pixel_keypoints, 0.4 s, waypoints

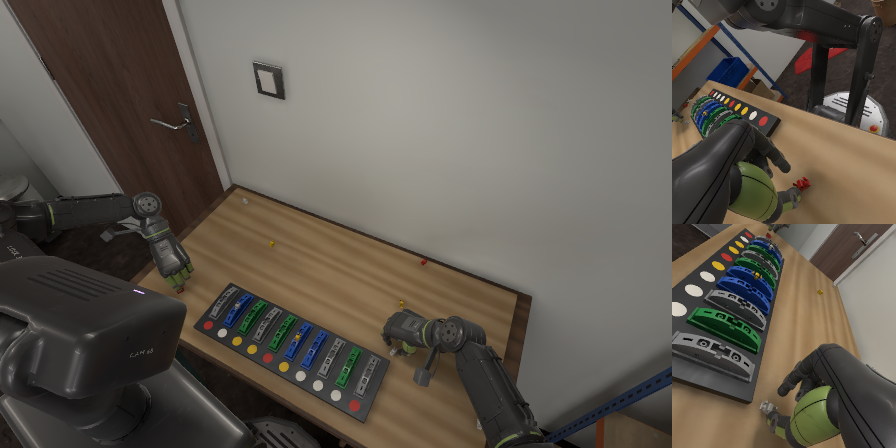R 140 289 855, -2 64 77, -76 -51 40, 10, tips 15 30 124, 15 64 126, 7 44 74, -10 40 66, -21 39 60. L -431 160 980, 3 71 71, -55 -58 60, 9, tips 15 -30 125, 15 -64 126, 6 -43 74, -10 -40 66, -21 -39 59. Base. Camera 883, -1 -67 -74

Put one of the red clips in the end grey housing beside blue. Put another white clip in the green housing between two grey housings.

R565653517561688517553679513t500502500i500497500m500500500r500500500l500500499 L327550512342588509345596514t500497500i500504500m500500500r500500500l501501499 B500500500
